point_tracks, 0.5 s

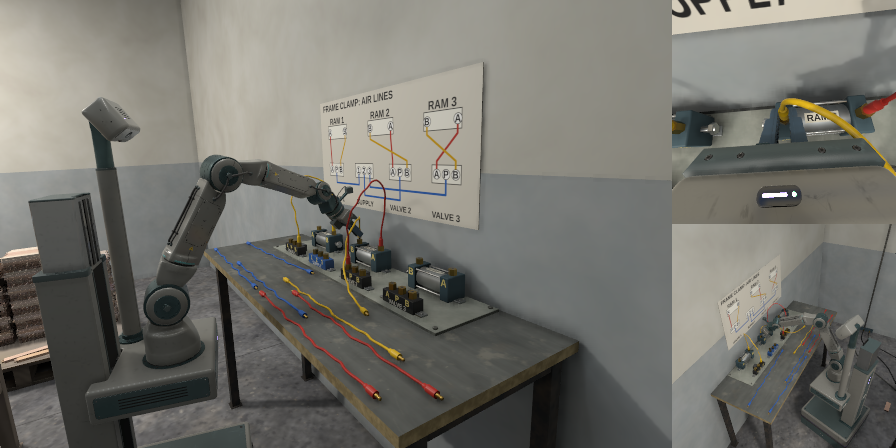R 81 33 1404, 62 62 47, 50 15 -85, 13. Base. Camera 429, -4 -98 -20
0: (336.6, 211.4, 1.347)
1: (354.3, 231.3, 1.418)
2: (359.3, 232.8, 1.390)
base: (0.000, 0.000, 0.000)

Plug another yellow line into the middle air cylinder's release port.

0: (337.1, 214.8, 1.349)
1: (355.6, 235.0, 1.415)
2: (358.6, 236.0, 1.397)
